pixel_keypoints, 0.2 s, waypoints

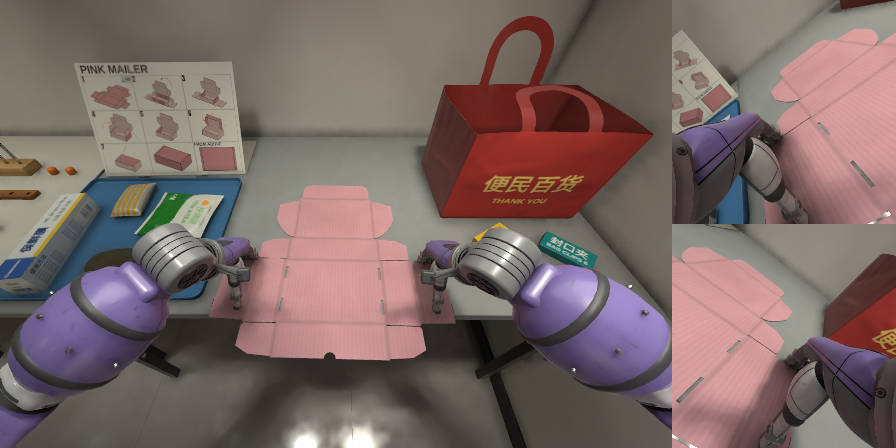R 194 119 541, 0 73 69, 2 -69 73, 96, tips 15 -12 123, 21 106 124, 4 106 125, -13 107 122. L -190 113 546, 0 72 69, -3 69 -72, 96, tips 15 12 123, 21 -108 123, 4 -107 125, -12 -107 122. Base. Head 0 49. Camera 1264, 0 -66 -75

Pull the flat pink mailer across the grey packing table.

R610531495601629492586557495t500500500i500500500m500496501 L391529486400627482414556487t500500500i500502501m500504501 B500500500
